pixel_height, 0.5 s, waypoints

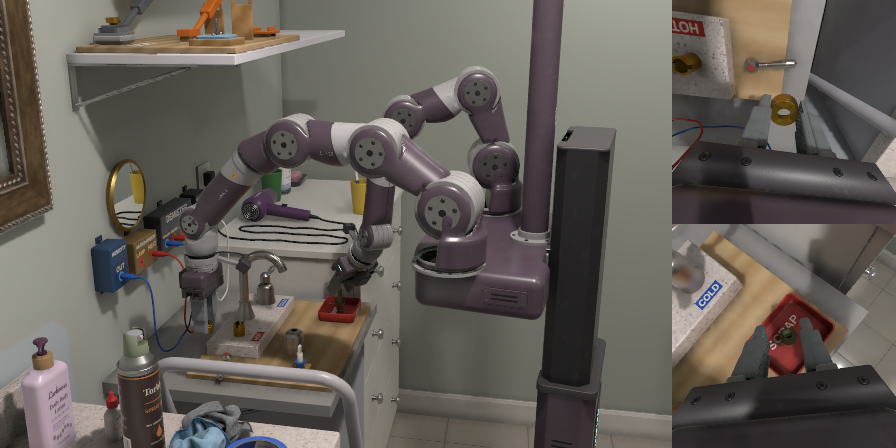R 3 695 1774, -36 77 52, 81 -1 58, 38. L -277 650 1464, 0 100 0, -28 0 -96, 31. Base. Camera 782, 0 29 96, 100 1 0

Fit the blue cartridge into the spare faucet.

R331289117500500500500 L204322133500500500469 B500500500
